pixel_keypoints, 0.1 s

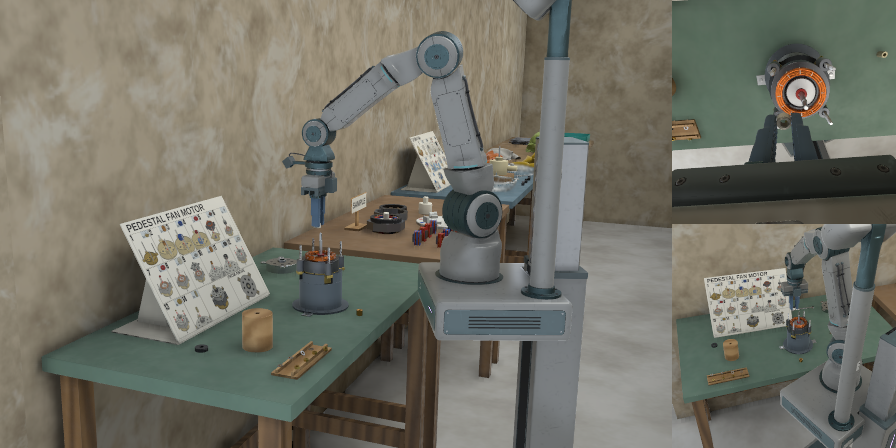R -46 -8 1950, -2 98 21, 38 -19 91, 15. Base. Camera 1450, 1 -98 -21

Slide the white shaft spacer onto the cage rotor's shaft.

R485421512482491514487488510 B500500500
